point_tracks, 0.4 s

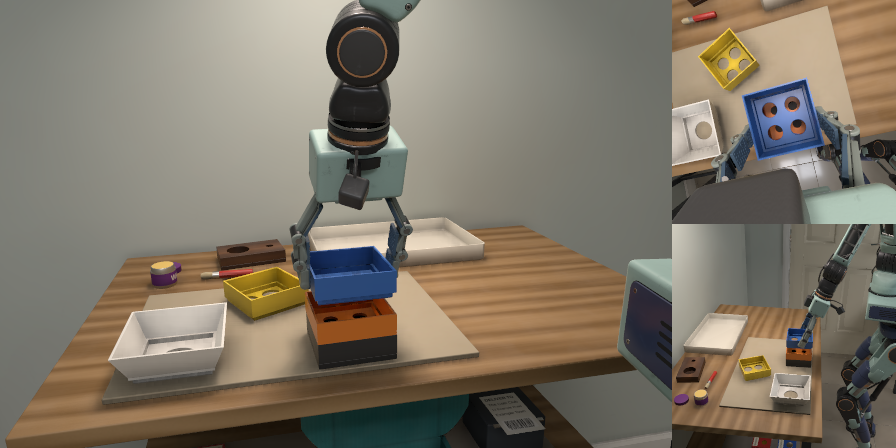R 16 58 628, -4 81 58, 98 -9 18, 99. Camera 345, -3 -96 -27
0: (353.3, 187.6, 0.558)
1: (300.8, 273.7, 0.617)
2: (393.2, 264.0, 0.639)

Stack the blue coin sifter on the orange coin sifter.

0: (353.9, 201.2, 0.562)
1: (303.8, 285.3, 0.622)
2: (390.9, 275.5, 0.643)
